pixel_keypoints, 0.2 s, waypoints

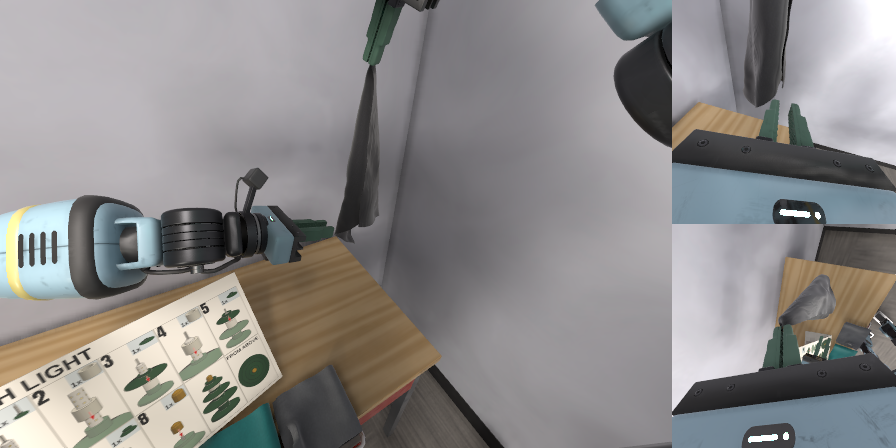R 59 -268 352, -22 48 85, 73 66 -18, 2. L -24 9 425, 78 -5 62, 57 46 -68, 15. Base. Head -6 34. Camera 1451, 0 -82 -57

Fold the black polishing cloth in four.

R575103500532240499540249501 L425512500 B500500500
